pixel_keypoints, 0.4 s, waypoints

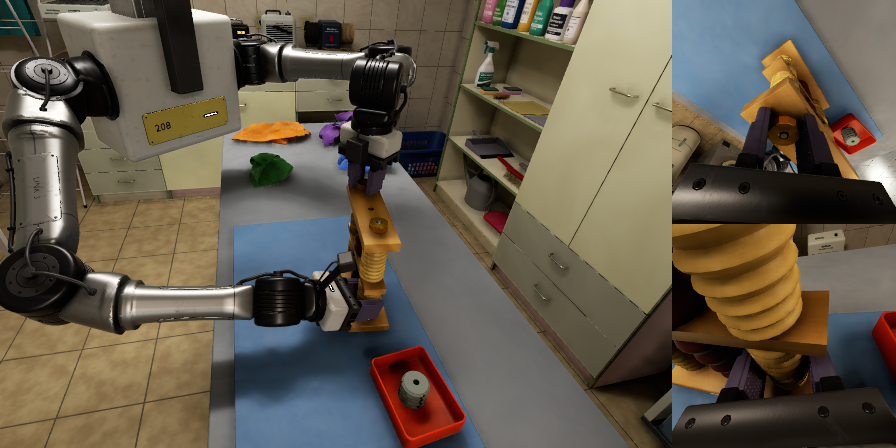R 58 136 662, 86 8 50, 38 55 -74, 41. L 54 -76 664, -5 81 58, 77 40 -49, 29. Camera 553, 5 -81 -58

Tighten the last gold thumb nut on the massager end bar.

R471612500524596494537625506 L535341500530441506527433494
